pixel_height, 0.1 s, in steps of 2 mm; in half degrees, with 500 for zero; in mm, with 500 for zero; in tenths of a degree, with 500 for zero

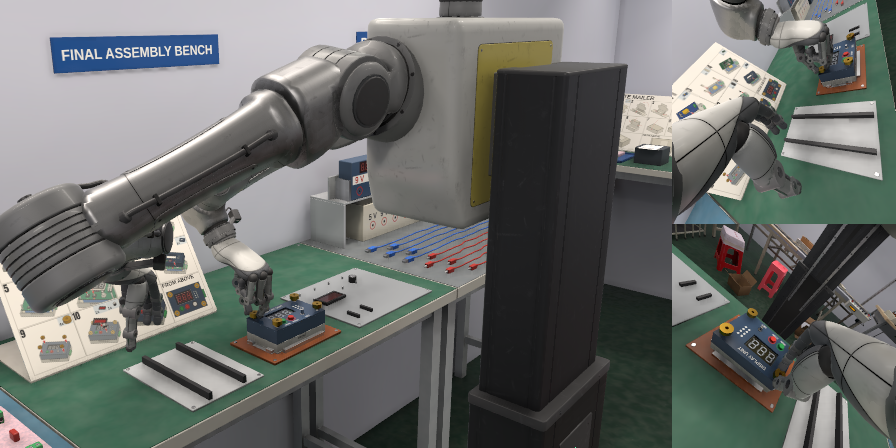R -163 546 1251, 0 100 0, 83 -1 -56, 4, tips 16 37 134, 18 65 135, 7 49 68, -11 46 61. L -330 504 1073, 0 100 0, -3 0 -100, 84, tips 11 -1 133, 26 -101 135, 7 -101 135, -11 -43 71. Base. Camera 1418, 0 28 96, 100 0 0

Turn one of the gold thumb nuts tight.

R253309436500501500496t501511497i501490497m500500500r500499500 L142329457500500500501t500500500i500500500m500500500r500500500 B500500500
